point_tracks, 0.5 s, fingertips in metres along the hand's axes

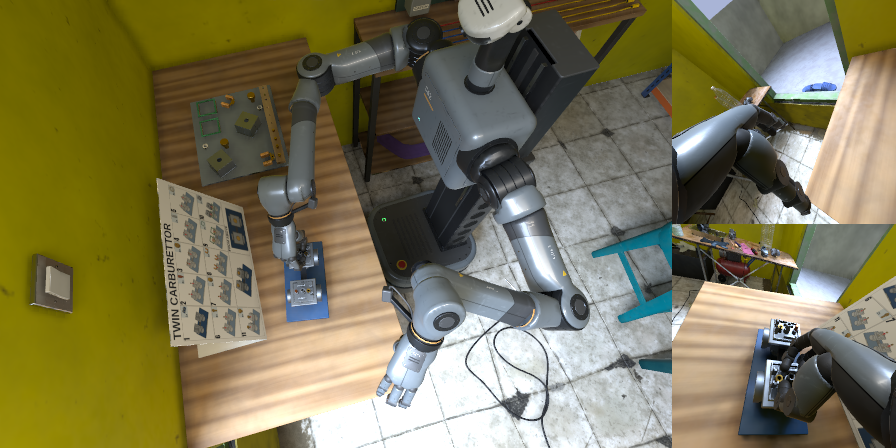R -90 84 1022, 35 33 88, -24 94 -26, 3, tips 17 32 108, 25 60 109, 6 43 70, -13 41 62. L 124 297 767, 3 38 92, 38 -86 35, 96, tips 17 13 122, 29 -106 123, 6 -107 125, -18 -107 121. Base. Camera 1064, -3 -39 -92
0: (281.9, 240.9, 0.916)
1: (303.5, 249.3, 1.025)
2: (301.3, 257.4, 1.019)
3 thumb: (0.017, 0.032, 0.108)
4 index: (0.025, 0.060, 0.109)
5 middle: (0.006, 0.043, 0.070)
6 ring: (-0.013, 0.041, 0.062)
10: (402.8, 363.4, 0.657)
11: (403.4, 338.5, 0.787)
12: (385.1, 393.5, 0.747)
13 thumb: (0.017, 0.013, 0.122)
14 index: (0.029, -0.106, 0.123)
15 middle: (0.006, -0.107, 0.125)
16 ring: (-0.018, -0.107, 0.121)
base: (0.000, 0.000, 0.000)

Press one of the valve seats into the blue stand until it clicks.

0: (291.7, 234.4, 0.884)
1: (302.6, 245.9, 0.998)
2: (300.0, 254.0, 0.990)
3 thumb: (0.016, 0.031, 0.108)
4 index: (0.026, 0.060, 0.109)
5 middle: (0.006, 0.043, 0.074)
6 ring: (-0.013, 0.041, 0.065)
10: (402.7, 363.4, 0.657)
11: (403.4, 338.5, 0.787)
12: (385.0, 393.6, 0.747)
